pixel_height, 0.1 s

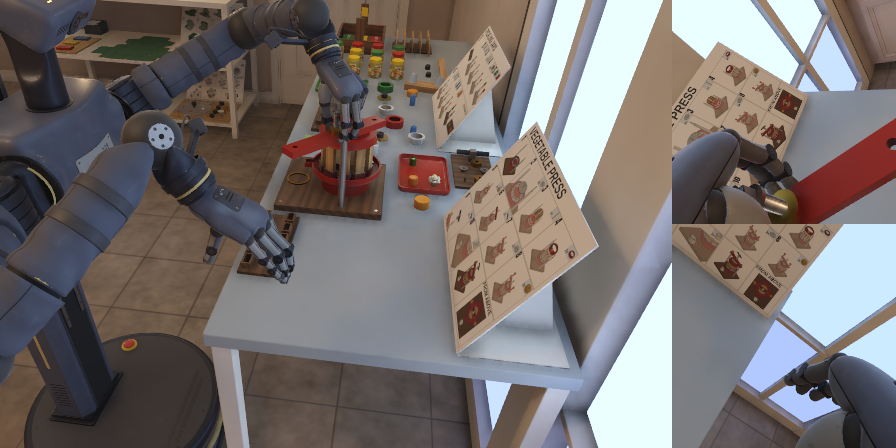R -112 486 568, 0 100 0, 99 0 -12, 96, tips 15 -12 123, 21 106 124, 4 106 125, -13 107 122, -28 104 102. L 20 430 898, 1 100 -1, -66 1 75, 29, tips 15 -24 124, 24 -68 125, 6 -68 125, -10 -43 56, -22 -42 51. Base. Camera 689, 2 59 81, 100 -4 0

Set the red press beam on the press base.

R246260203 L341111276501477500485t501482495i499510497m500507497r500500500l501501501 B500500500
